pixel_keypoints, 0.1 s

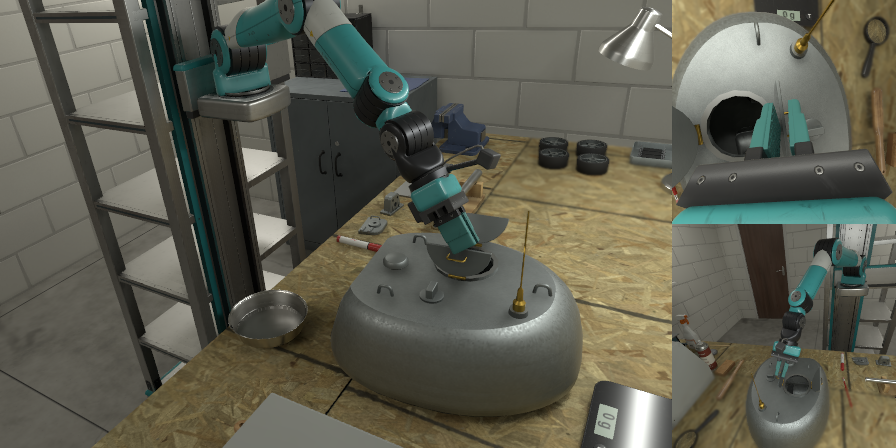R 199 27 827, 47 88 -6, -44 17 -88, 13. Camera 1529, -8 -88 -47

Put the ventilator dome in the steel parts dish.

R586432487
